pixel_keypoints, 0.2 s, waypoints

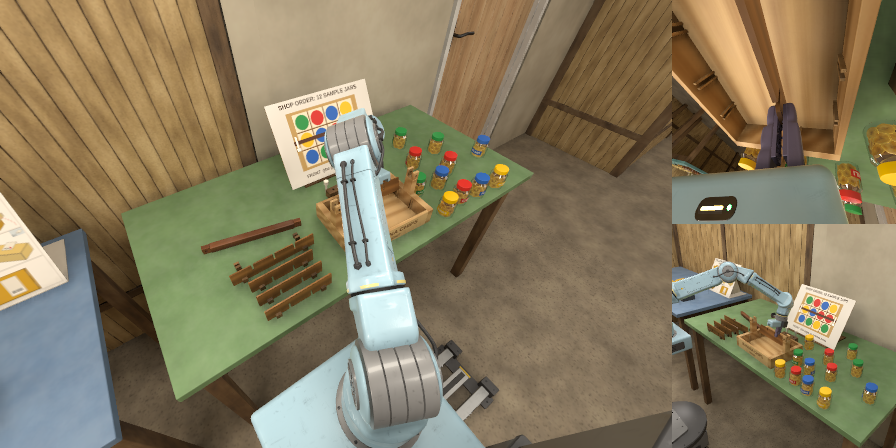R 119 -114 995, 13 81 57, -51 -44 74, 3. Base. Camera 752, 0 -67 -74

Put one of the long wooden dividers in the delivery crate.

R535401490536450504533448496
